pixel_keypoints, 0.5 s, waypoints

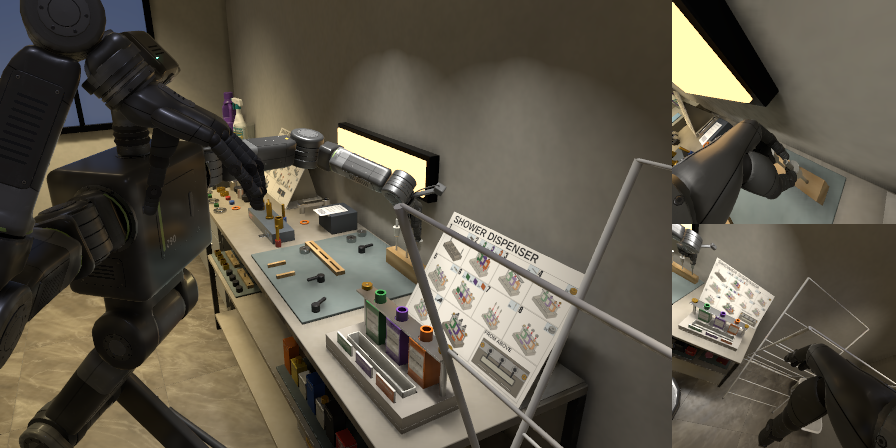R -154 -28 582, 2 93 37, 97 -11 22, 96, tips 15 -12 123, 21 106 124, 4 106 125, -13 107 122, -28 104 102. L 239 30 1458, 21 89 41, -20 45 -87, 8, tips 15 -30 125, 16 -62 126, 6 -44 75, -10 -40 66, -21 -39 59. Base. Camera 736, -2 -93 -37

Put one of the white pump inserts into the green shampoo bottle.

R354305500315470500417455500t500500500 L574458500580516503581512497t500492500i501509500m500501499r500500500l500500500 B500500500
